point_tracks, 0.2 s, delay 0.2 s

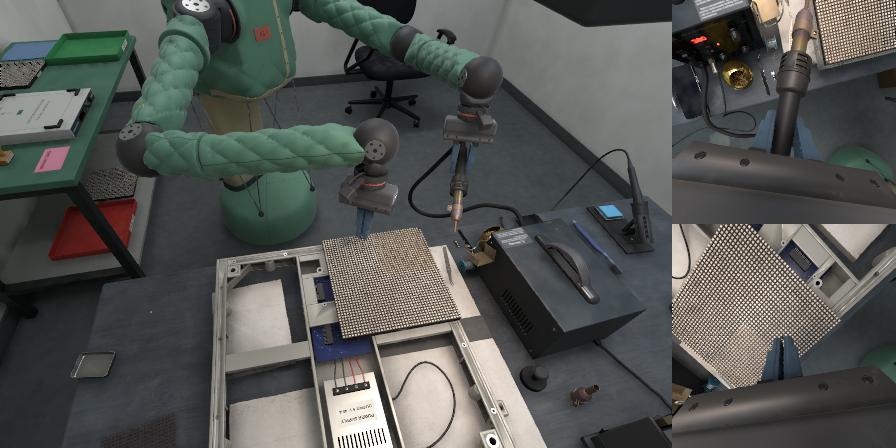R 60 18 768, -7 82 56, -93 -26 27, 3. L 308 -137 857, -3 87 50, -97 -16 21, 24. Camera 727, 2 -67 -74
0: (368.7, 183.1, 0.700)
1: (366.8, 232.5, 0.765)
2: (357.1, 229.7, 0.771)
10: (470.2, 118.4, 0.797)
11: (449.9, 166.5, 0.862)
12: (468.3, 168.7, 0.853)

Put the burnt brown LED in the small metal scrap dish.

0: (323.2, 190.3, 0.685)
1: (323.2, 245.3, 0.730)
2: (313.7, 243.4, 0.734)
10: (461.9, 133.0, 0.806)
11: (453.0, 183.9, 0.842)
12: (461.3, 183.8, 0.841)
